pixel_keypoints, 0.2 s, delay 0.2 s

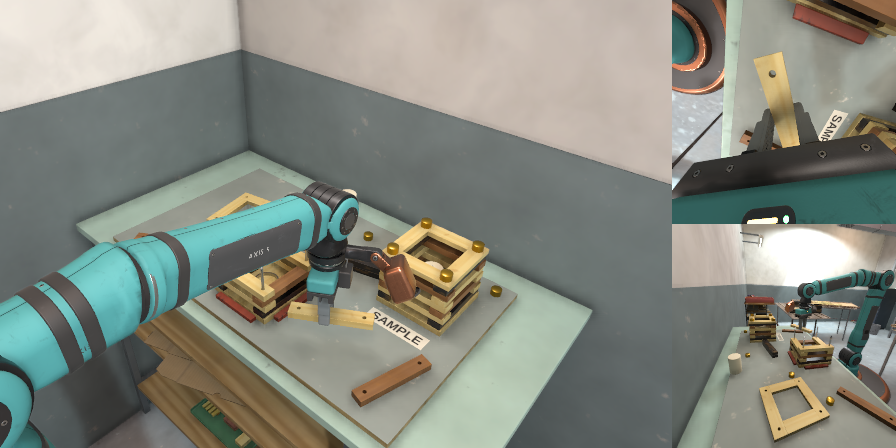R -18 165 972, -2 83 56, 19 -55 81, 28. Base. Camera 789, 2 -82 -57

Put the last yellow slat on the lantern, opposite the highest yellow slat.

R475500498476591501474568496
